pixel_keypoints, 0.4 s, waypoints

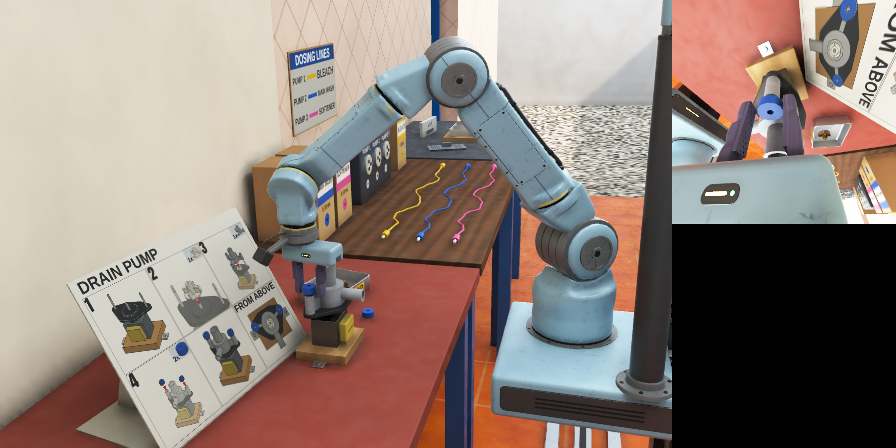R -62 113 1273, 4 95 30, -88 -11 46, 33. Base. Camera 643, -5 -95 -30

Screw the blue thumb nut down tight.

R461501489478590508451599471 B500501500
